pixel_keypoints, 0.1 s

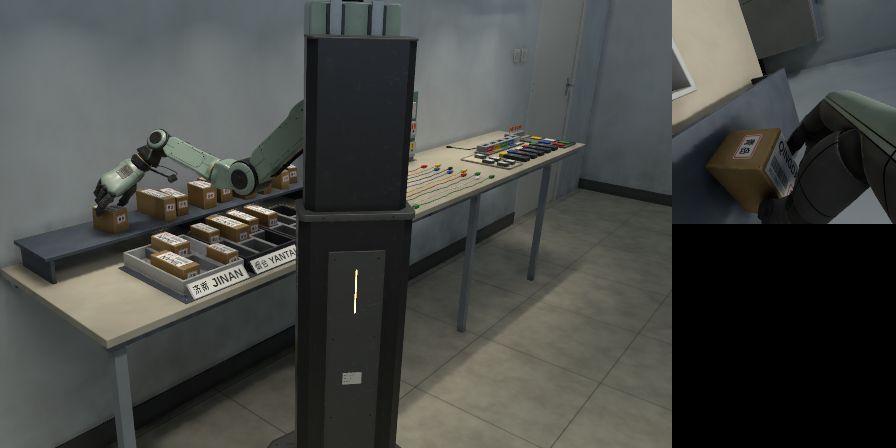R -699 -47 1848, -52 66 54, -49 28 -82, 36, tips 19 17 149, 19 92 150, 8 53 90, -13 48 79. Base. Camera 666, 3 -94 -34

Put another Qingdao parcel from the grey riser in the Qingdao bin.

R287435500280474497269479504t501507499i501495499m500499497r500500498 B500500500
